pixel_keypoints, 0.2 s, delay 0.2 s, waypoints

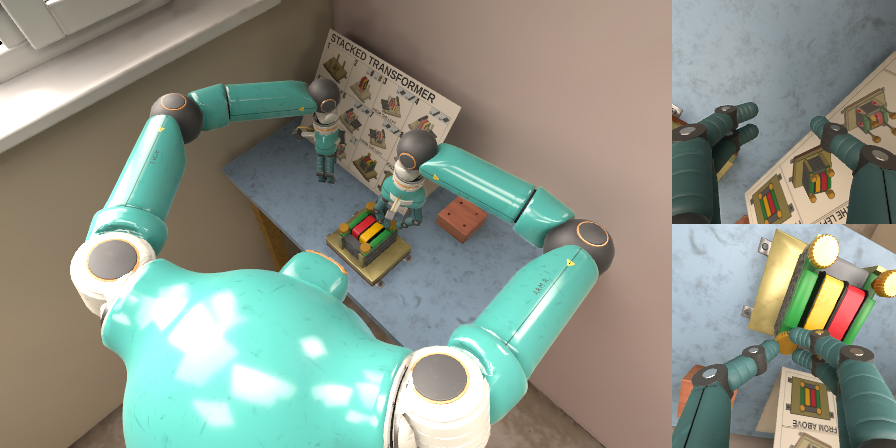R 131 -5 946, -5 54 84, -91 -37 18, 10, tips 0 -13 145, 12 13 146, -12 15 146. L -14 -143 1091, 5 54 84, 20 -83 52, 49, tips 0 34 146, 12 -32 147, -12 -32 147. Base. Camera 916, -6 -54 -84

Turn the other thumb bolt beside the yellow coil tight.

R566448502561499503552493501t500501500i500499500m500499500 L490366500496401500491431500t500500500i500500500m500499500
